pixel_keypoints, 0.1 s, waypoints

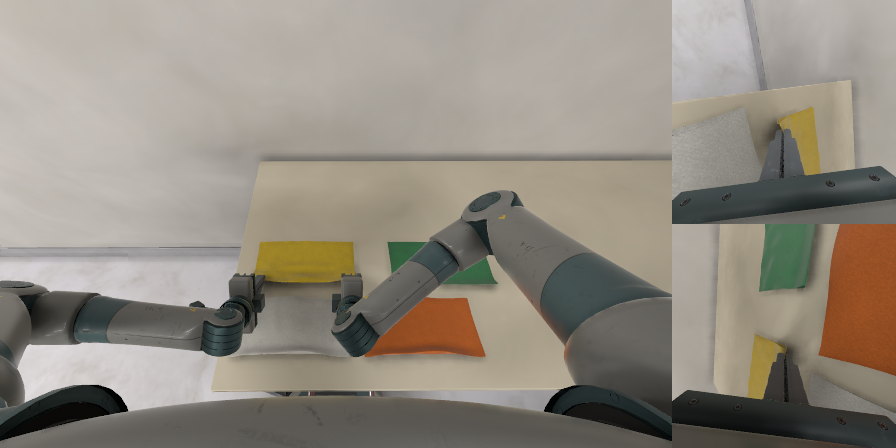R 35 158 783, 0 -18 98, 0 98 18, 3. L -213 158 783, 0 -18 98, 0 -98 -18, 2. Base. Head 0 55. Camera 1560, 0 -57 -82

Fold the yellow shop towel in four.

R514610500511575499511590501 L410610500424575499424590501 B500500500 E498499
